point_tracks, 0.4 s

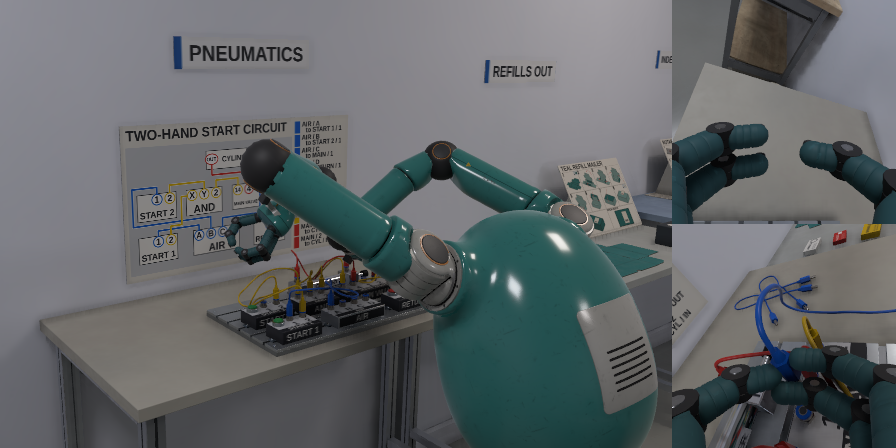R 84 84 1887, 30 25 92, 80 46 -39, 0, tips 0 -10 131, 12 11 132, -12 -2 127. L -215 56 1512, -77 61 -17, -56 -54 62, 21, tips 0 20 130, 12 -19 131, -12 -18 130. Base. Camera 1489, 2 -97 -24
0: (354.6, 245.1, 1.776)
1: (364.1, 253.6, 1.891)
2: (370.4, 257.2, 1.883)
3: (0.000, -0.010, 0.131)
4: (0.012, 0.011, 0.132)
5: (-0.012, -0.002, 0.127)
10: (277.3, 214.5, 1.533)
11: (227.4, 244.1, 1.525)
12: (236.8, 255.2, 1.500)
13: (0.000, 0.020, 0.130)
14: (0.012, -0.019, 0.131)
15: (-0.012, -0.018, 0.130)
base: (0.000, 0.000, 0.000)

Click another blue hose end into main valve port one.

0: (349.0, 256.0, 1.773)
1: (359.2, 261.3, 1.888)
2: (365.5, 265.2, 1.881)
3: (0.000, 0.000, 0.124)
4: (0.012, -0.003, 0.125)
5: (-0.012, -0.003, 0.126)
10: (277.2, 214.5, 1.533)
11: (227.3, 244.1, 1.525)
12: (236.7, 255.3, 1.500)
